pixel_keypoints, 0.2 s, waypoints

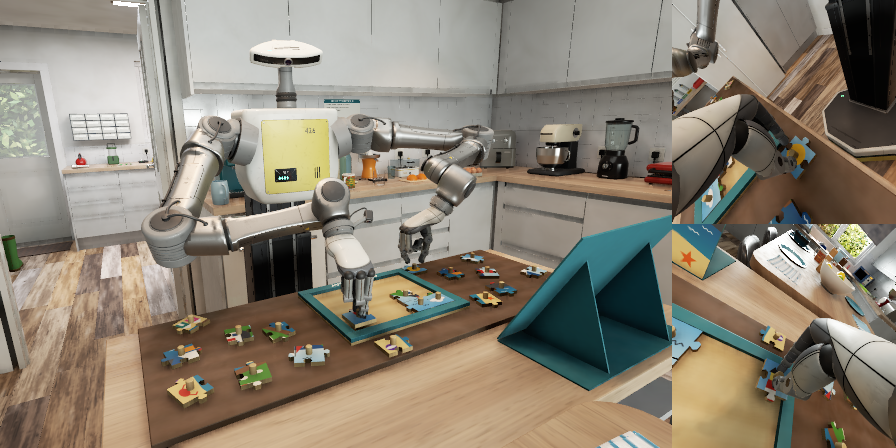R 46 168 794, 3 97 23, 34 20 -92, 1, tips 16 37 134, 17 61 136, 7 48 73, -11 44 64. L 215 94 1094, 2 97 24, 99 -5 12, 11, tips 15 -31 135, 16 -69 136, 7 -47 80, -11 -44 71. Base. Camera 412, -3 -97 -24

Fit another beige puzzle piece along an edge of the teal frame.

R521538498521621495524626502t499506498i501494498m500500500r500500500 L578491503581554502572555503t501497500i500502500m500500500r500500500 B500500500
